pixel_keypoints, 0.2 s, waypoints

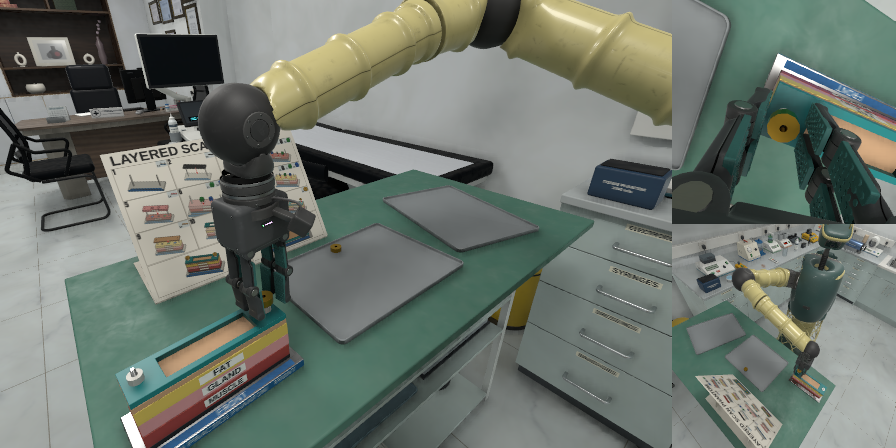R -103 97 486, 1 89 45, -64 35 -68, 34. Camera 431, -2 -90 -44

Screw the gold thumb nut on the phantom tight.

R416486499434584510418620490
